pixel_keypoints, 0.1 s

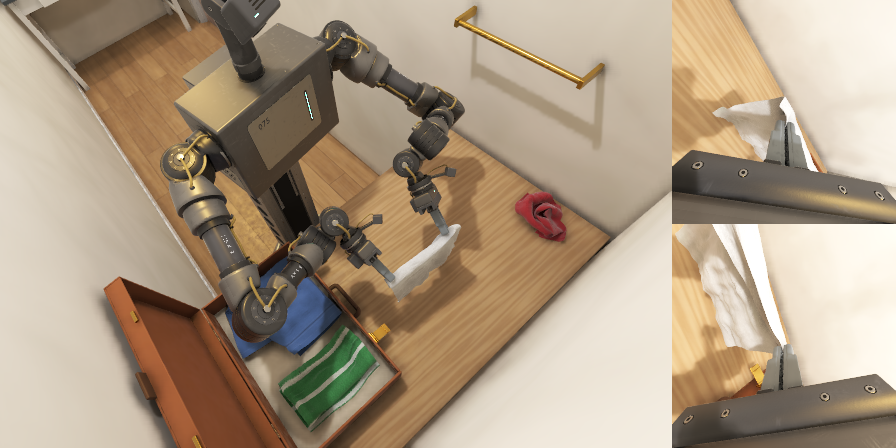R 139 138 953, 70 70 15, 18 3 -98, 2. L 296 15 993, 49 87 10, -37 31 -87, 2. Base. Camera 1927, -14 -48 -87

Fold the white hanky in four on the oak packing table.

R520529500550575496552577504 L586450500606507504607506496 B500500500
